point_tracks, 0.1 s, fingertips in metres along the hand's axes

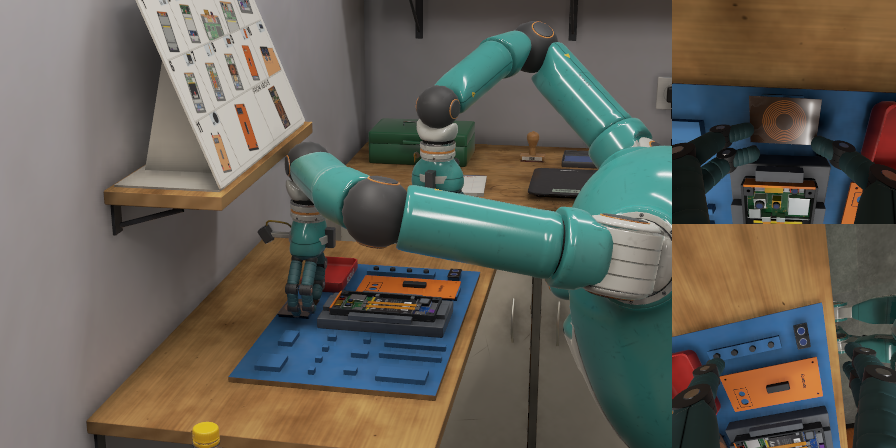R 176 27 1944, 2 95 31, 91 10 -39, 126, tips 0 -75 146, 12 74 147, -12 74 147. L -42 130 1821, 0 95 30, 25 -29 92, 55, tips 0 37 137, 12 -39 139, -12 -32 133. Base. Camera 1602, -2 -95 -30
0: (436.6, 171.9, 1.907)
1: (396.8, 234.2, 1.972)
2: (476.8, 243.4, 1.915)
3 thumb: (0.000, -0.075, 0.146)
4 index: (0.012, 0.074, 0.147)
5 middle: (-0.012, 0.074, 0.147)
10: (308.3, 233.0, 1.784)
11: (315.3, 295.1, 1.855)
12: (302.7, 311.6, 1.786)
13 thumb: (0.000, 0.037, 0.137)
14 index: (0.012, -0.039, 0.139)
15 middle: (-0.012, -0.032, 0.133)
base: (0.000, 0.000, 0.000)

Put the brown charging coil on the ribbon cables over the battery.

0: (436.3, 171.9, 1.907)
1: (396.6, 234.2, 1.972)
2: (476.6, 243.4, 1.915)
10: (308.1, 233.0, 1.784)
11: (314.0, 296.9, 1.847)
12: (304.0, 309.9, 1.792)
13 thumb: (0.000, 0.034, 0.136)
14 index: (0.012, -0.035, 0.138)
15 middle: (-0.012, -0.030, 0.132)
